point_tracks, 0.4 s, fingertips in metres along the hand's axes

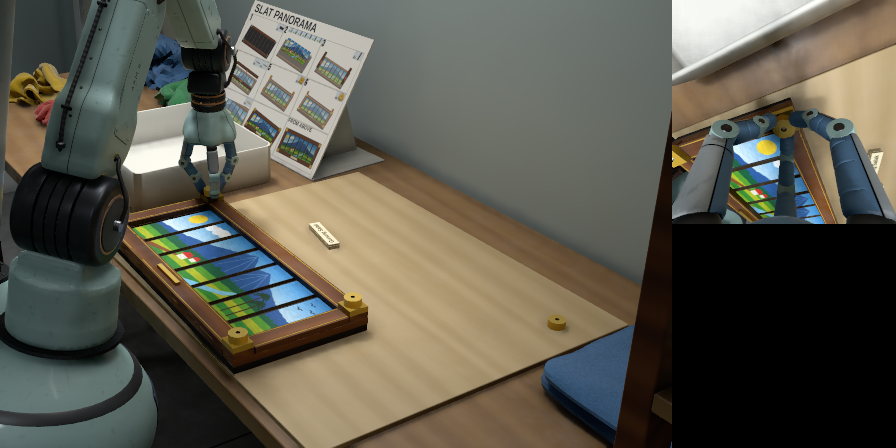R -224 -67 1751, -3 90 43, 95 16 -27, 20, tips 0 -18 146, 17 6 145, -14 13 146. Base. Camera 1561, 2 -90 -43
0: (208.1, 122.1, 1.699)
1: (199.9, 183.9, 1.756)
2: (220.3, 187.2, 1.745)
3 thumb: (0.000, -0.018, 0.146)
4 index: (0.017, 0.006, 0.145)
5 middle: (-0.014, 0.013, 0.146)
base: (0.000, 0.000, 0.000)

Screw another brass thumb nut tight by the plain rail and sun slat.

0: (208.4, 121.9, 1.700)
1: (203.9, 184.3, 1.755)
2: (216.8, 186.3, 1.748)
3 thumb: (0.001, -0.001, 0.138)
4 index: (-0.007, 0.009, 0.135)
5 middle: (-0.001, -0.013, 0.133)
